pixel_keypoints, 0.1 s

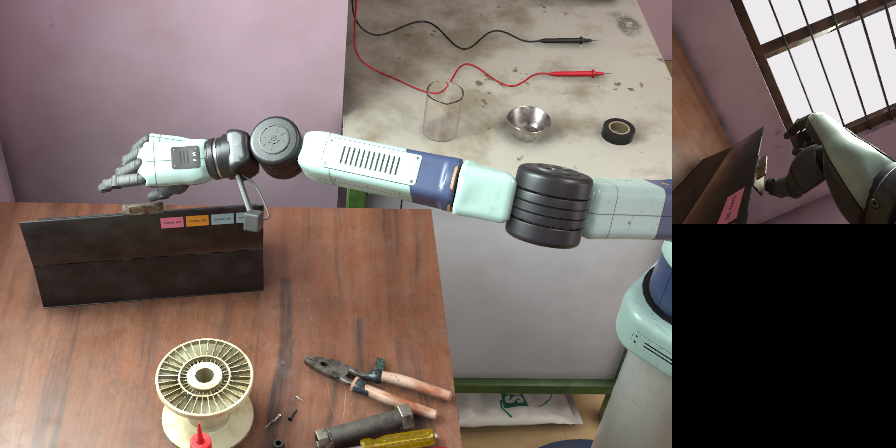R -301 -48 1451, -69 28 66, -71 -12 -69, 46, tips 15 5 124, 15 89 125, 6 44 74, -10 40 66, -21 39 59. Camera 1229, 4 -73 -69

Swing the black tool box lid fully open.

R343404497315451498274440496t500500500i500501500m500500499r500500500l500500500
